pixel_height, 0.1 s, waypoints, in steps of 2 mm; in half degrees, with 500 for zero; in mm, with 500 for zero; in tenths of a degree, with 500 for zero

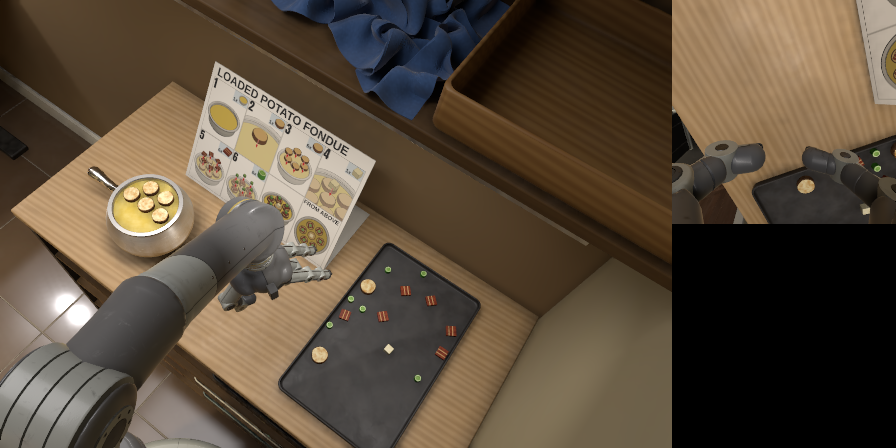R -63 1007 413, 4 100 3, 86 -5 51, 33, tips 0 -29 158, 30 125 157, 0 27 161, -30 125 157. Base. Camera 1923, 7 87 50, 100 -8 0

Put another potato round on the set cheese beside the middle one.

R295323444500503500499t500500500i500500500m500500500r500500500 B501500500
